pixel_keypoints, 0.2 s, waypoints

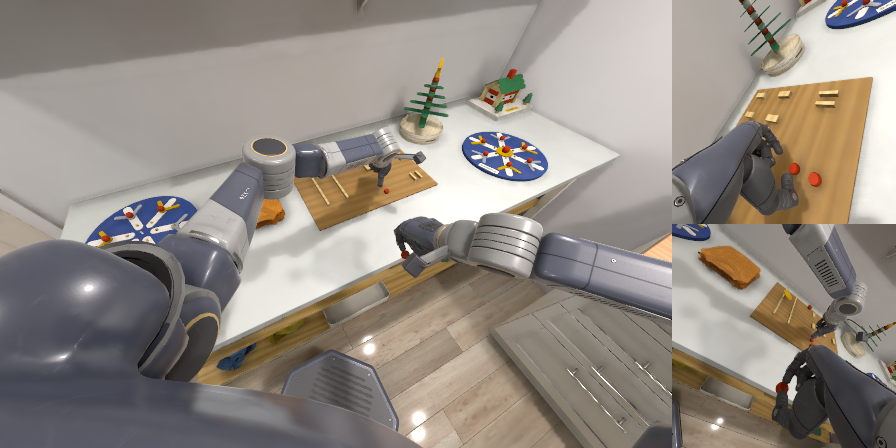R 159 70 510, 0 60 80, -34 -75 57, 5, tips 18 32 107, 18 60 108, 6 46 63, -10 43 56, -22 42 51. L 163 -159 799, 0 60 80, -25 77 -58, 17, tips 16 -25 107, 17 -70 108, 6 -44 74, -10 -40 66, -21 -39 60. Base. Head 20 53. Camera 584, 0 -60 -80

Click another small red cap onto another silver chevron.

R584497500570549504566540496t500504497i501494496m500500500r500500500l501500500 L549389500543435504544428496t500500500i500500500m499500500r500500500l500500500 B500500500 E499500
